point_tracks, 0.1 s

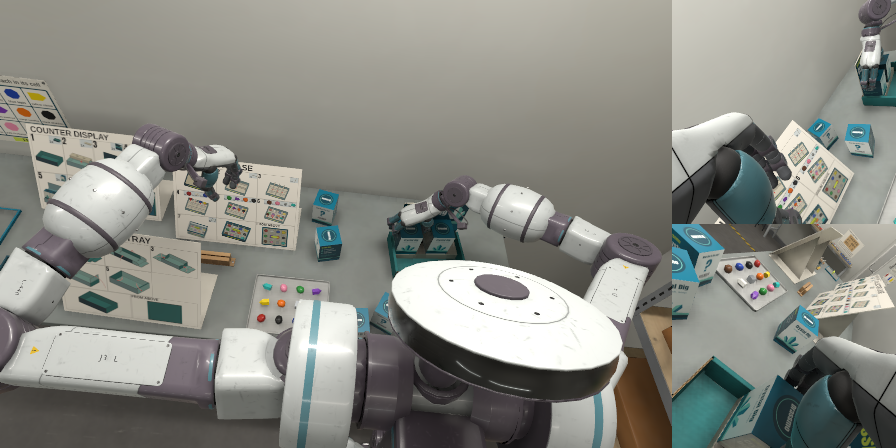R 251 21 1418, -2 43 90, -100 4 -4, 74, tips 21 10 153, 30 104 155, 6 105 155. L -296 -93 1083, -10 57 81, -56 65 -52, 37, tips 22 -29 153, 30 -87 155, 6 -87 155. Base. Camera 1269, 9 -58 -81
0: (415.2, 213.3, 1.309)
1: (422.1, 228.6, 1.419)
2: (394.9, 229.6, 1.416)
3: (0.021, 0.010, 0.153)
4: (0.030, 0.104, 0.155)
5: (0.006, 0.105, 0.155)
10: (215.3, 154.9, 0.985)
11: (213.9, 194.0, 1.068)
12: (229.3, 180.8, 1.098)
13: (0.022, -0.029, 0.153)
14: (0.030, -0.087, 0.155)
15: (0.006, -0.087, 0.155)
base: (0.000, 0.000, 0.000)

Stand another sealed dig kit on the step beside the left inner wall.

0: (415.8, 212.0, 1.303)
1: (422.8, 227.4, 1.414)
2: (395.1, 228.5, 1.410)
3: (0.021, 0.009, 0.153)
4: (0.030, 0.105, 0.155)
10: (215.2, 154.9, 0.985)
11: (213.9, 194.0, 1.068)
12: (229.2, 180.8, 1.098)
15: (0.006, -0.086, 0.155)
